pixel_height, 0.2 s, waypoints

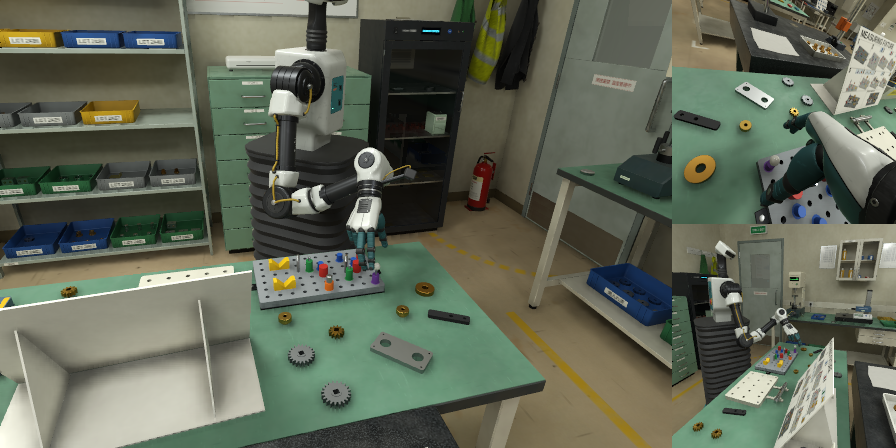R 112 519 881, 23 97 -11, -42 0 -91, 96, tips 15 -12 123, 24 106 124, 6 106 125, -10 40 66, -21 39 60. Base. Camera 624, 1 45 89, 100 -3 0

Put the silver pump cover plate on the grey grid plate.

R376255104500501501500t500507501i500494500m500494500r500500499l500500499 B500500500
